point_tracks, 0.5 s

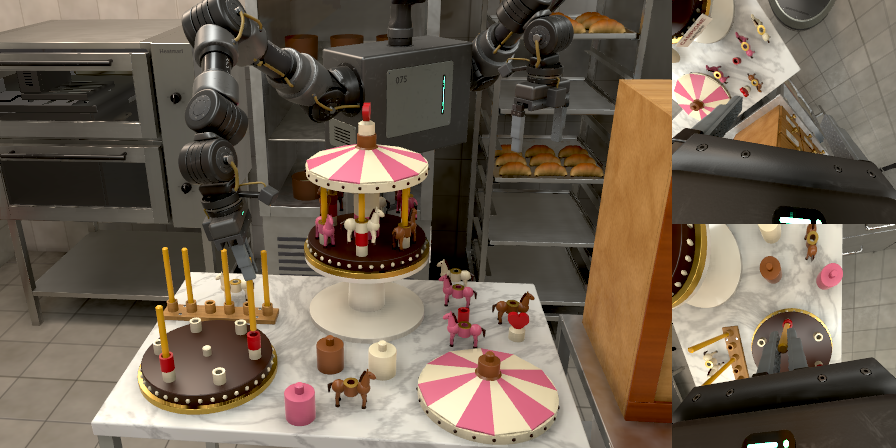R -152 82 1160, 27 88 39, 0 40 -92, 11. L 411 -171 1345, 2 92 40, 83 -24 51, 110. Base. Camera 755, -2 -92 -40
0: (225.5, 208.8, 1.114)
1: (249.6, 265.3, 1.175)
2: (247.4, 273.6, 1.146)
10: (542.6, 80.6, 1.297)
11: (557.2, 134.0, 1.378)
12: (514.3, 145.2, 1.312)
base: (0.000, 0.000, 0.000)

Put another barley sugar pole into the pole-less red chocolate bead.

0: (226.7, 228.4, 1.129)
1: (250.4, 283.6, 1.188)
2: (248.5, 291.4, 1.162)
10: (542.7, 80.6, 1.297)
11: (557.2, 134.0, 1.378)
12: (514.3, 145.2, 1.312)
